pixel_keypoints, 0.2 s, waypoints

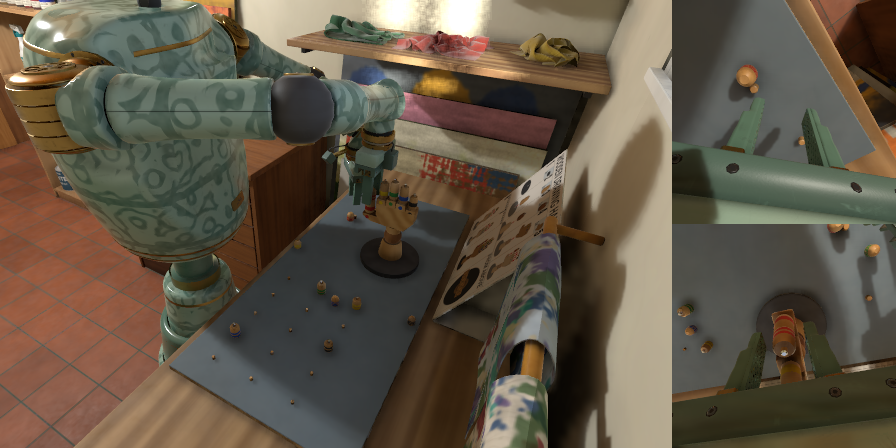R 80 -68 867, -4 82 58, 47 -49 73, 41. L 52 -79 1077, -4 81 58, -20 -58 79, 41. Base. Camera 617, 4 -82 -58

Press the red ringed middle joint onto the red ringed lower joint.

R540381500528464497539445503 L520399500 B500500500
